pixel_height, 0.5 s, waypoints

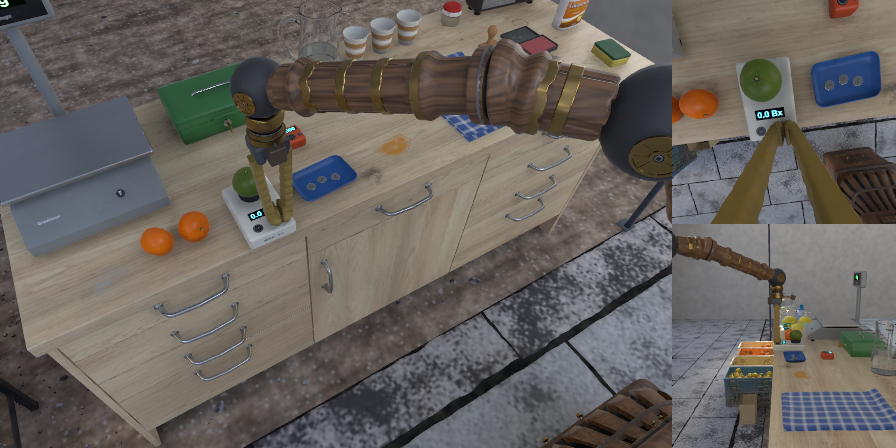R -120 804 653, 0 100 0, 87 0 49, 0. Camera 867, 0 79 61, 100 0 0

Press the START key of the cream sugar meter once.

R278214056500500500500
